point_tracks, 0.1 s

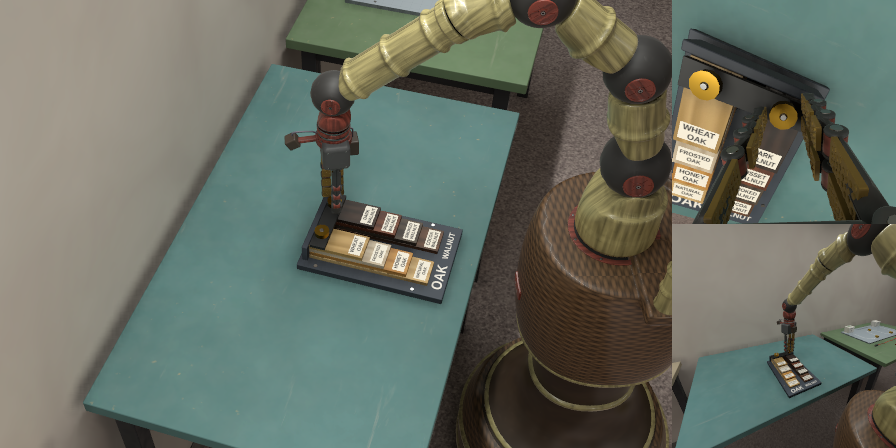R -3 -56 1899, 1 65 76, -14 -75 65, 37. Base. Camera 1487, -1 -65 -76
0: (332.9, 153.7, 1.808)
1: (335.4, 205.8, 1.880)
2: (331.5, 185.3, 1.917)
base: (0.000, 0.000, 0.000)

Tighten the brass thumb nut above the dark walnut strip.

0: (332.8, 153.6, 1.807)
1: (337.9, 205.3, 1.881)
2: (328.9, 185.7, 1.916)
